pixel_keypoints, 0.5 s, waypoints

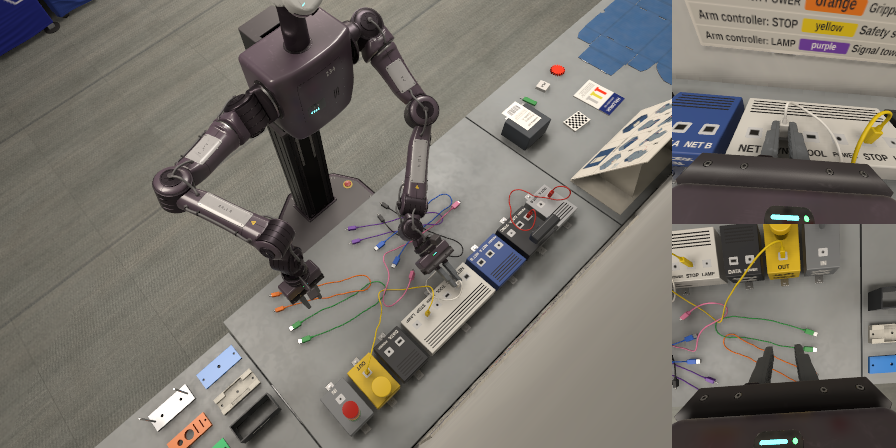R -65 208 1286, 27 60 76, -74 63 -24, 30. L 364 175 1419, 65 76 -4, -74 63 -24, 12. Base. Camera 1438, -10 -46 -88

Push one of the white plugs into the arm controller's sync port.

R461578500 L592540501612592501622577503 B500500500
